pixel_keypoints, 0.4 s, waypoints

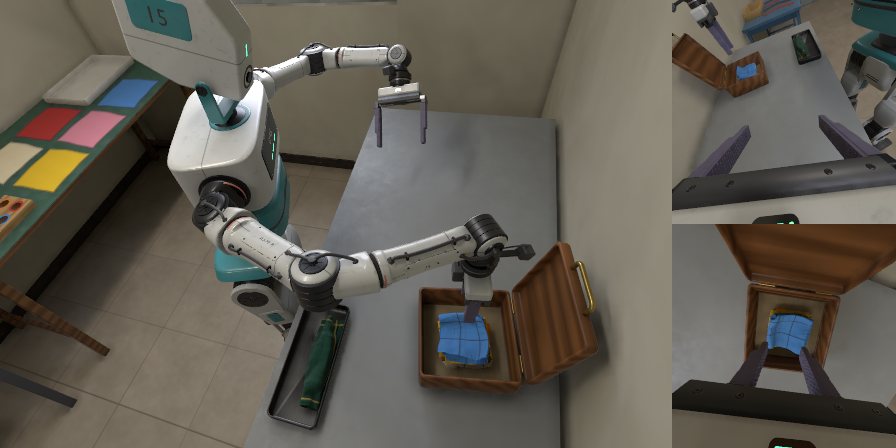R 298 181 896, 15 62 77, -13 78 -60, 58. L 201 -255 1229, 2 100 3, -91 0 42, 126. Base. Camera 1052, -15 -62 -77

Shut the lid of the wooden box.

R634570495629593492634639487 B500500500
